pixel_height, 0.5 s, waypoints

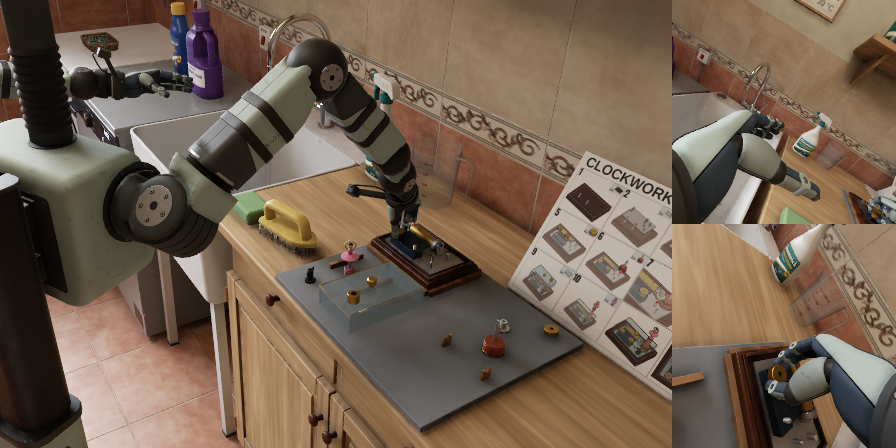R 149 692 1147, -1 100 0, 38 0 92, 18, tips 12 24 104, 20 54 105, 6 55 105, -8 36 48. L -342 490 1414, 93 15 -33, -33 0 -94, 81, tips 13 10 103, 18 -89 104, 3 -89 105, -11 -90 102. Base. Camera 761, 2 51 86, 100 -3 0

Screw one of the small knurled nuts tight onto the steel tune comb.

R397230069499619500485t504514496i499495499m500493498r500499500 L176087271500500500500 B500500500
